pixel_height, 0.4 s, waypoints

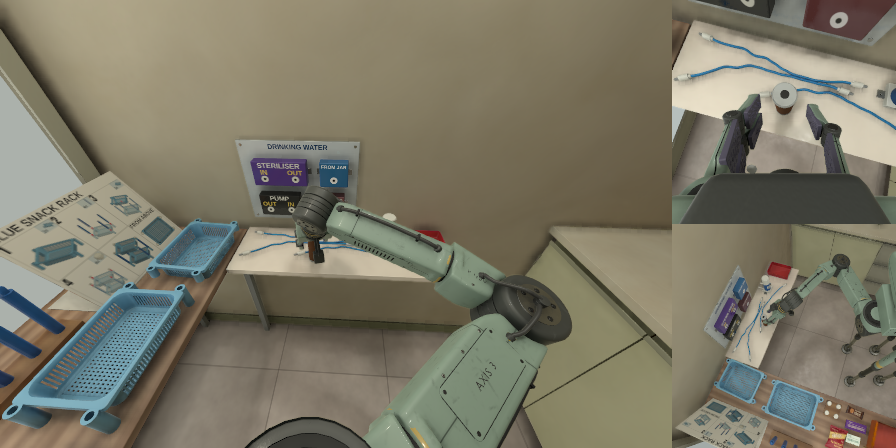R -66 443 498, -11 81 58, 98 -1 20, 58. Base. Head -16 38. Camera 557, 0 62 79, 100 0 0

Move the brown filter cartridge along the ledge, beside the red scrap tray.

R312242070500500500500 B500500500
